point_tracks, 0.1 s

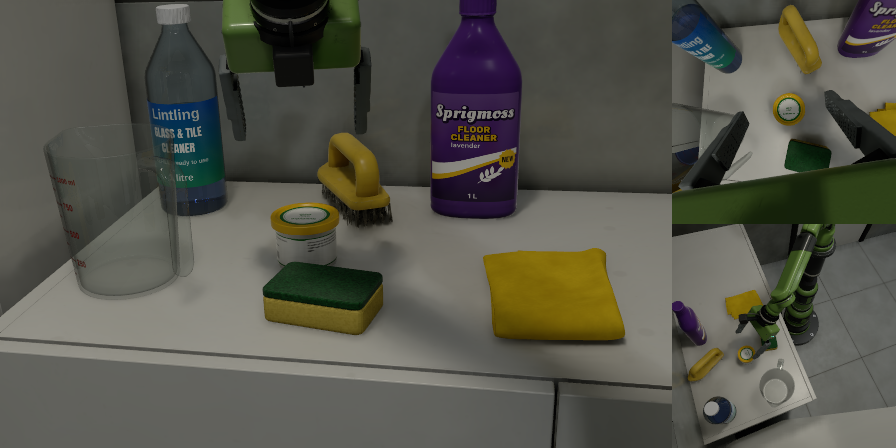R -34 -98 770, 2 56 83, 100 -6 2, 104. Camera 348, -4 -93 -37
0: (290.8, 23.9, 0.670)
1: (233.7, 123.4, 0.769)
2: (363.8, 116.2, 0.771)

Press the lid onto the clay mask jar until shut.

done
